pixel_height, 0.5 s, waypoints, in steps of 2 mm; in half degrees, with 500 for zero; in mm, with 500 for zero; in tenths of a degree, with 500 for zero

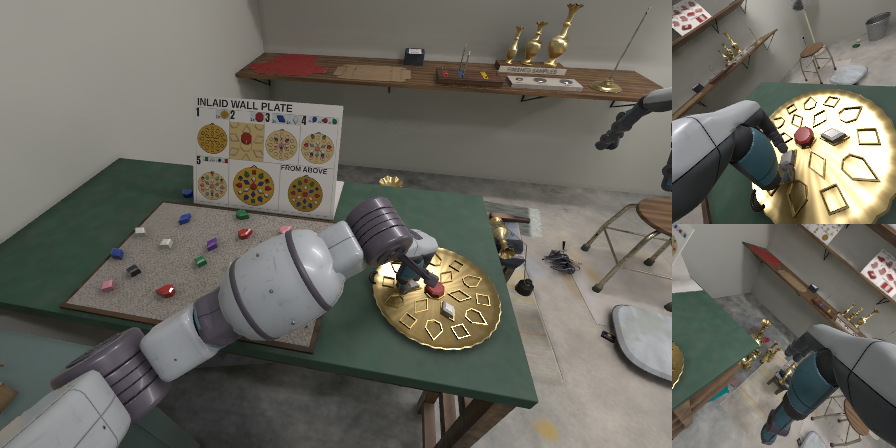R 552 293 500, 0 100 0, -11 0 99, 119, tips 21 -13 152, 30 130 154, 6 130 155. L 163 547 421, 2 100 2, -66 3 -75, 12, tips 22 -35 153, 24 -80 154, 9 -55 82. Base. Camera 1433, 0 67 74, 100 0 0

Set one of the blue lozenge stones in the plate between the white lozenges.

Rt500500500 L410275451500500500499t499500500i499500500m500500510 B500500500
